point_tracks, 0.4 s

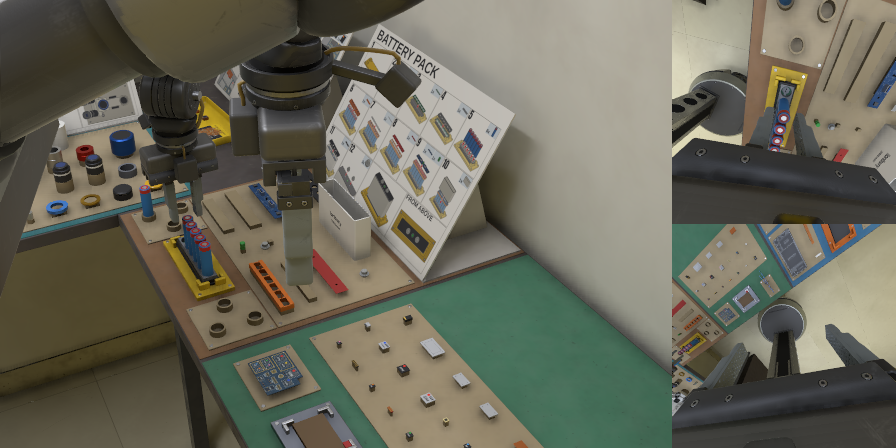R -34 2 740, 1 83 55, 10 55 -83, 110. L -244 -22 1452, 2 83 56, 89 -26 36, 29. Base. Camera 868, -1 -83 -55
0: (287.2, 93.2, 0.674)
1: (288.8, 185.4, 0.794)
2: (298.6, 272.4, 0.686)
10: (176.1, 144.4, 1.385)
11: (198.9, 205.7, 1.460)
12: (170.2, 213.4, 1.443)
base: (0.000, 0.000, 0.000)

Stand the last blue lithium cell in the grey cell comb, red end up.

0: (286.8, 93.3, 0.674)
1: (288.5, 185.5, 0.794)
2: (298.3, 272.5, 0.686)
10: (155.2, 125.2, 1.421)
11: (178.4, 186.0, 1.497)
12: (150.2, 193.3, 1.479)
base: (0.000, 0.000, -0.001)
